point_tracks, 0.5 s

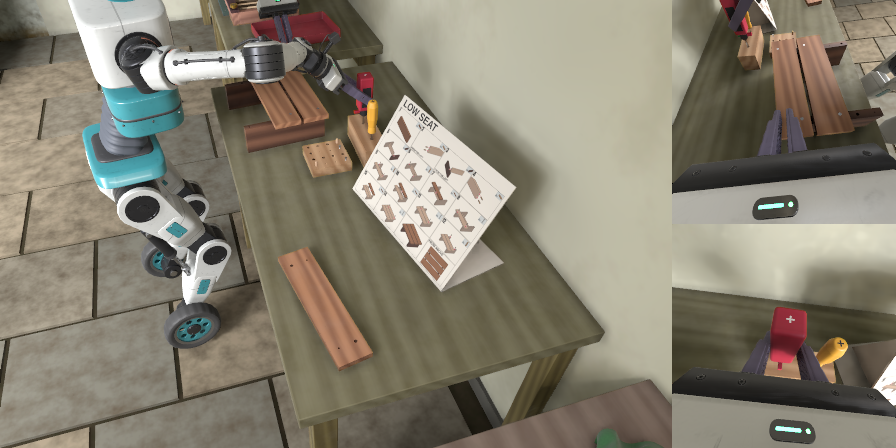R 92 -374 1580, 74 33 59, 25 68 -69, 42. L -157 -585 1782, 26 97 3, -93 26 -27, 9. Base. Camera 998, 0 -71 -70
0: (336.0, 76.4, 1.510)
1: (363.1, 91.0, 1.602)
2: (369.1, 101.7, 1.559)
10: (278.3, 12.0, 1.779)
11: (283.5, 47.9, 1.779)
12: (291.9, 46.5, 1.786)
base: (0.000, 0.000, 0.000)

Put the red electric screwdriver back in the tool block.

0: (335.9, 78.7, 1.515)
1: (361.9, 91.2, 1.614)
2: (370.1, 105.8, 1.556)
10: (278.3, 12.0, 1.779)
11: (283.5, 48.0, 1.779)
12: (292.0, 46.5, 1.787)
